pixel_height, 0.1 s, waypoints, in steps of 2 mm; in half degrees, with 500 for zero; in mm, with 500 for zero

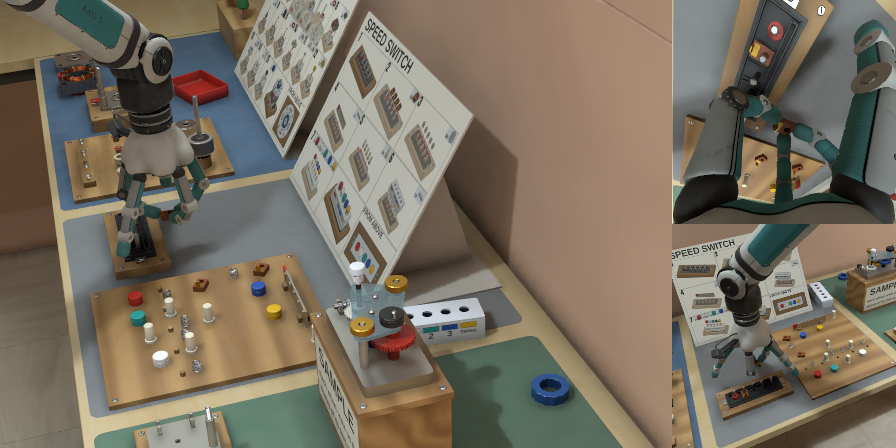R -298 791 1414, 1 100 0, 99 -1 -16, 21, tips 0 -18 132, 101 -33 138, 11 15 133, -11 15 133, -102 -34 138. Camera 1642, -3 50 87, 100 6 0

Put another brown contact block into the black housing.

R133224430499496500485t500502499i500500500m498498499r501499498l500500500
